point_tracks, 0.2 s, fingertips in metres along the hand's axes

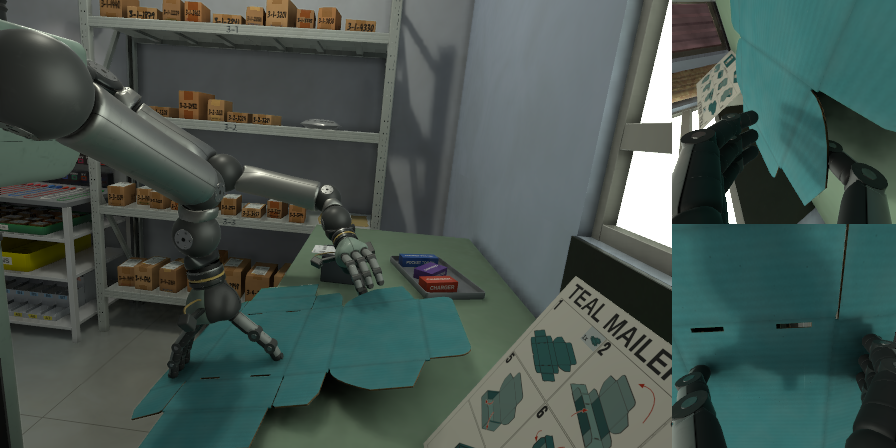R -191 242 724, 16 97 19, -98 14 13, 126, tips 0 -91 135, 23 88 137, 0 88 137, -23 89 137. L 70 146 882, 30 66 -69, 8 70 71, 60, tips 0 40 145, 23 -38 147, 0 -38 147, -23 -38 147. Base. Camera 1218, 7 -97 -23
0: (210.9, 297.2, 0.701)
1: (266.1, 357.1, 0.715)
2: (187.0, 365.1, 0.734)
3 thumb: (0.000, -0.091, 0.135)
4 index: (0.023, 0.088, 0.137)
5 middle: (0.000, 0.088, 0.137)
6 ring: (-0.023, 0.089, 0.137)
10: (349.6, 251.8, 0.964)
11: (368.3, 302.3, 0.910)
12: (367.4, 280.3, 0.853)
13 thumb: (0.000, 0.040, 0.145)
14 index: (0.023, -0.038, 0.147)
15 middle: (0.000, -0.038, 0.147)
16 ring: (-0.023, -0.038, 0.147)
base: (0.000, 0.000, 0.000)

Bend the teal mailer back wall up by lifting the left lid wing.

0: (220.9, 299.7, 0.699)
1: (267.6, 365.1, 0.718)
2: (186.5, 363.0, 0.731)
3 thumb: (0.000, -0.087, 0.137)
4 index: (0.023, 0.087, 0.138)
5 middle: (0.000, 0.087, 0.139)
6 ring: (-0.023, 0.087, 0.138)
10: (347.5, 253.2, 0.969)
11: (367.5, 302.6, 0.912)
12: (363.7, 280.7, 0.857)
base: (0.000, 0.000, -0.001)
